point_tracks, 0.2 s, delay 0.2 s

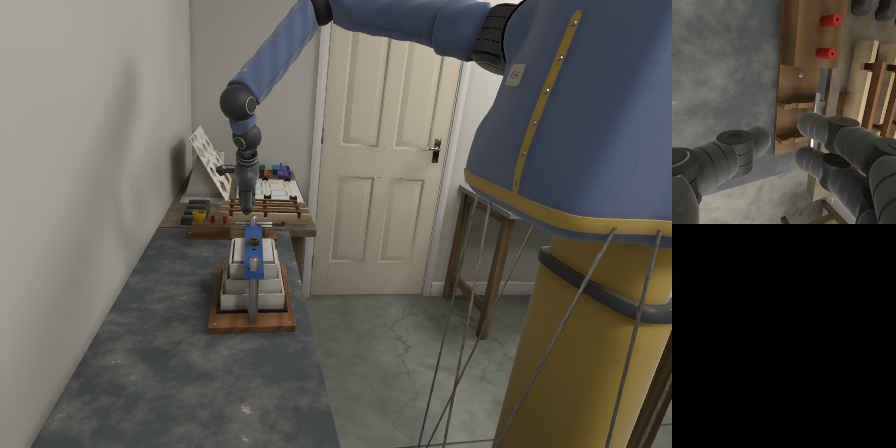R -277 -62 1338, -15 65 74, -13 -76 64, 20, tips 0 -22 176, 15 20 178, -15 20 178. Camera 551, 9 -94 -33
0: (246.0, 174.9, 1.249)
1: (245.9, 207.9, 1.325)
2: (246.0, 198.6, 1.350)
3: (0.000, -0.022, 0.176)
4: (0.015, 0.020, 0.178)
5: (-0.015, 0.020, 0.178)

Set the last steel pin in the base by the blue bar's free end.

0: (254.9, 181.6, 1.351)
1: (254.2, 211.8, 1.428)
2: (254.3, 202.9, 1.453)
3: (0.000, -0.022, 0.177)
